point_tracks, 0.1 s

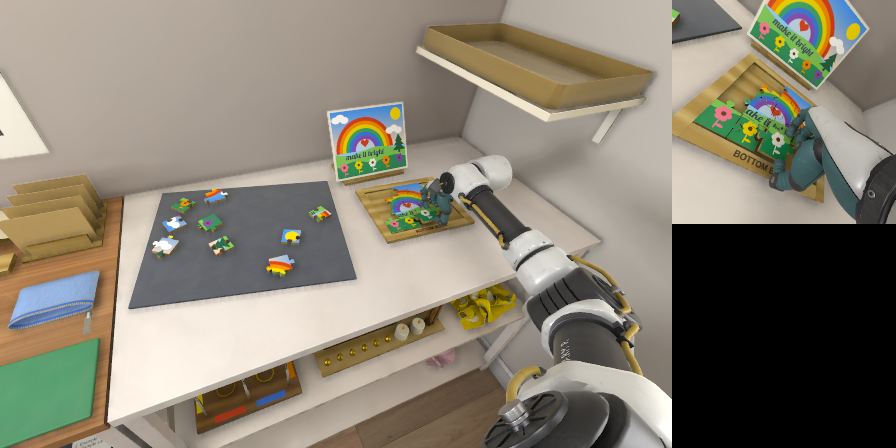R 251 -23 862, -5 74 68, -30 -66 69, 24, tips 17 20 107, 17 72 108, 6 45 63, -10 42 56, -22 42 51. Base. Head -35 38. Camera 579, 5 -73 -68
0: (442.5, 176.7, 0.781)
1: (434.2, 219.8, 0.847)
2: (425.9, 209.2, 0.877)
3: (0.017, 0.020, 0.107)
4: (0.017, 0.072, 0.108)
5: (0.006, 0.045, 0.063)
6: (-0.010, 0.042, 0.056)
7: (-0.022, 0.042, 0.051)
base: (0.000, 0.000, 0.000)
head: (-0.619, 0.670)

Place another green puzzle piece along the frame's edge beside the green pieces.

0: (442.9, 177.7, 0.779)
1: (432.8, 218.3, 0.852)
2: (427.4, 211.1, 0.872)
3: (0.017, 0.032, 0.103)
4: (0.019, 0.059, 0.103)
5: (0.006, 0.044, 0.064)
7: (-0.021, 0.041, 0.052)
